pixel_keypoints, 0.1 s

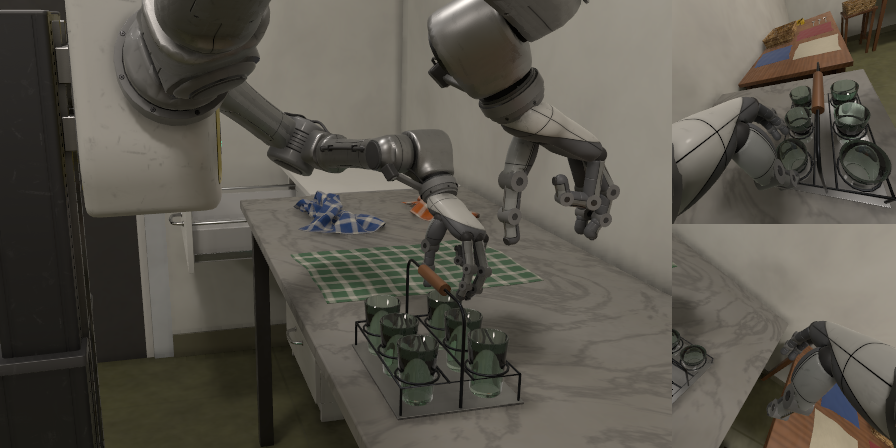R 232 3 813, 0 96 27, 96 -8 27, 79, tips 11 4 134, 25 99 136, 7 98 135, -11 43 71. L 177 98 1199, -18 98 9, -68 -19 71, 60, tips 12 -12 134, 25 -89 135, 7 -89 135, -11 -44 70. Base. Camera 1319, 0 -96 -26

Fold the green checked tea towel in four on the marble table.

R719339500668508499751498500t500500500i500500500m500500500r500500499 L627435500591536501633553499t500500500i500499500m500499500r500500500 B500500500
